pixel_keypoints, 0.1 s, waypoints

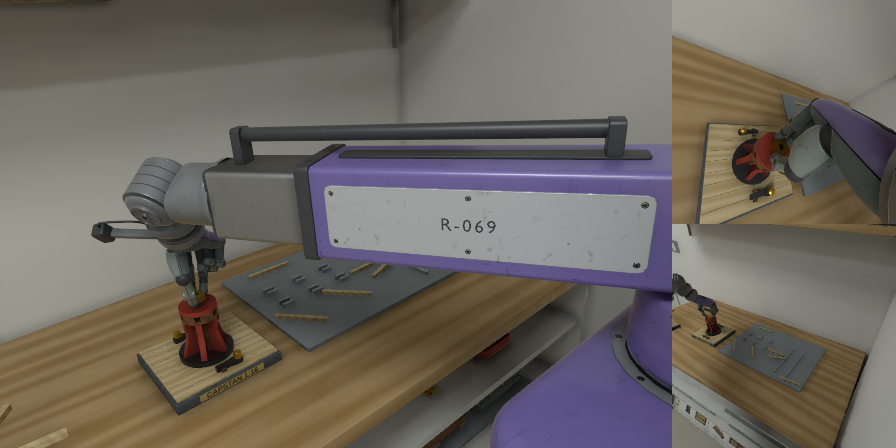R -222 108 758, 6 93 37, -6 -36 93, 19, tips 15 29 121, 23 63 123, 6 63 122, -8 29 65, -17 31 57. Base. Camera 498, -7 -93 -37

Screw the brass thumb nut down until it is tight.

R345495496355607508363595489t503519493i498488497m500491496r500500499l502499502 B500500500
